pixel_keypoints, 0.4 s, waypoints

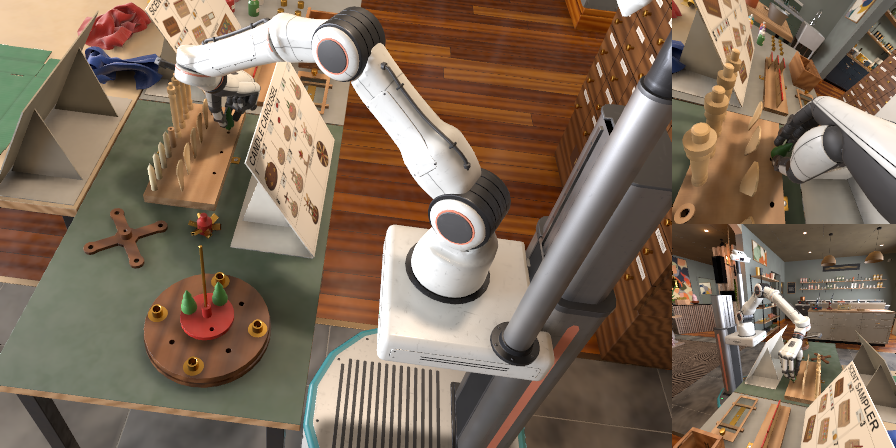R -281 -278 1554, -12 61 79, 48 -66 58, 16, tips 21 48 176, 33 85 178, 8 86 177, -14 58 86, -30 54 77. Base. Camera 1059, 9 -67 -74

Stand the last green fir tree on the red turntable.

R384272451381335455388329449t500503499i500499500m500499499r500500501l500500500 B500500500
